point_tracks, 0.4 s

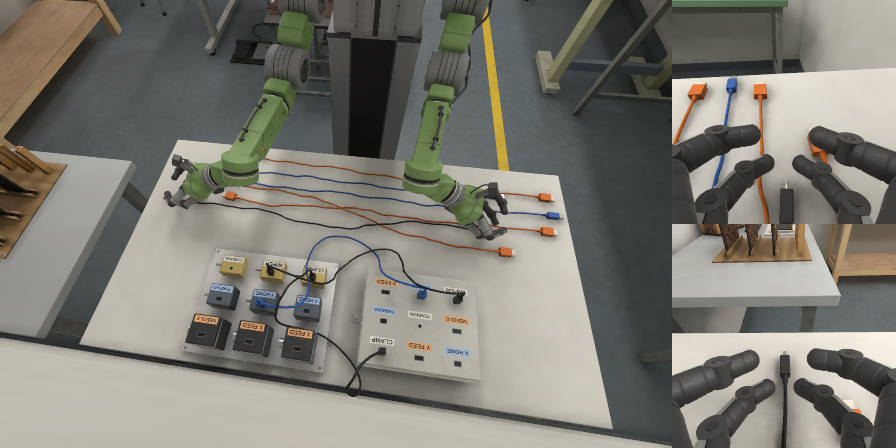R -429 -90 851, -85 15 51, 12 -88 46, 35, tips 18 -26 131, 18 26 131, -18 16 146, -18 -16 147. L 402 2 783, 84 43 31, -28 85 -44, 36, tips 18 26 130, 18 -26 131, -18 -16 147, -18 16 147. Base. Camera 1580, -3 -46 -89
0: (202.8, 179.2, 0.790)
1: (170.5, 197.9, 0.839)
2: (177.7, 180.5, 0.864)
3: (0.018, -0.026, 0.131)
4: (0.018, 0.026, 0.131)
5: (-0.018, 0.016, 0.146)
6: (-0.018, -0.016, 0.147)
10: (463.7, 201.5, 0.745)
11: (498.3, 233.7, 0.770)
12: (499.5, 214.2, 0.795)
13: (0.018, 0.026, 0.130)
14: (0.018, -0.026, 0.131)
15: (-0.018, -0.016, 0.147)
16: (-0.018, 0.016, 0.147)
base: (0.000, 0.000, 0.000)

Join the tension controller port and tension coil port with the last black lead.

0: (200.0, 179.6, 0.794)
1: (168.4, 198.5, 0.843)
2: (175.7, 181.2, 0.869)
5: (-0.018, 0.017, 0.146)
10: (460.2, 200.4, 0.744)
11: (495.5, 232.6, 0.768)
12: (496.8, 213.0, 0.792)
13: (0.018, 0.026, 0.131)
base: (0.000, -0.034, 0.000)
